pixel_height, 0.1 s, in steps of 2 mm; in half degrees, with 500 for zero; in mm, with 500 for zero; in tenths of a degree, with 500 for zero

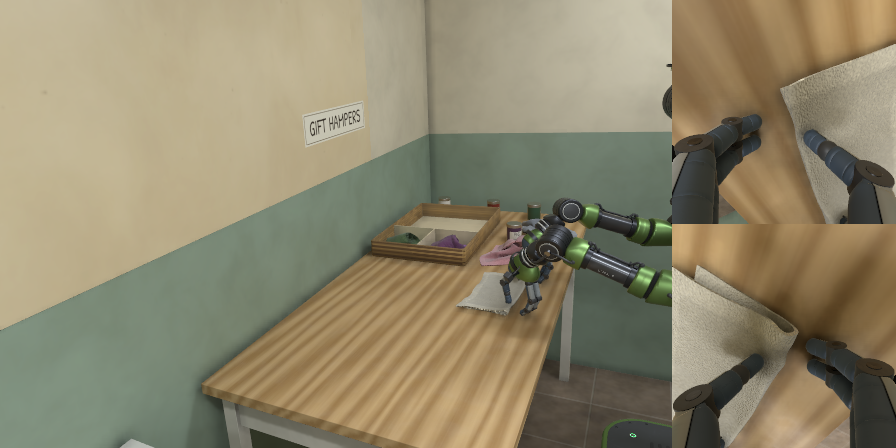R 552 697 1551, -19 98 0, 98 19 3, 42, tips 0 -29 145, 12 30 147, -12 30 147. L 455 697 1372, -10 98 15, -54 -18 82, 42, tips 0 28 145, 12 -30 148, -12 -30 148. Base. Camera 1500, -2 29 96, 100 8 0

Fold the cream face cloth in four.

R529274403500499495499t500499500i500498499m500498499 L517302403496502498501t500500500i500501499m500499500 B500500500
